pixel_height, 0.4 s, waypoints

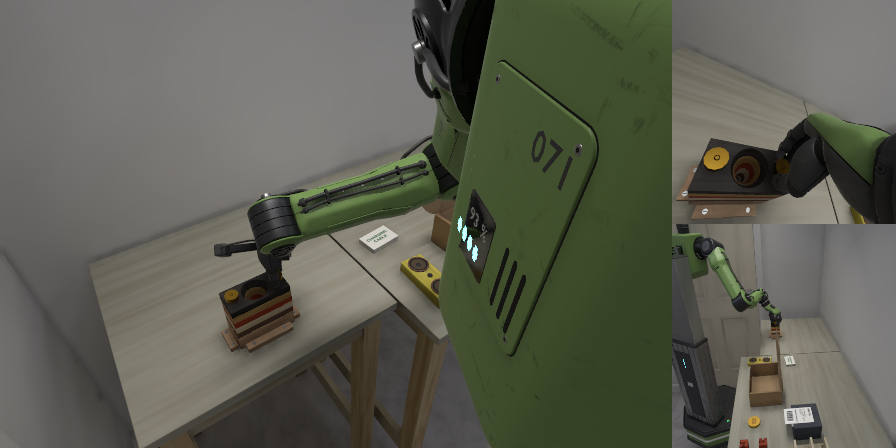R -129 563 557, 0 100 -2, -18 2 98, 19, tips 14 29 124, 24 62 125, 6 65 125, -10 43 55. Base. Camera 686, -1 62 78, 100 2 0

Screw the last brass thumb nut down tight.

R274274122500500500517t500493500i500510500m500507500r500499505 B500500500
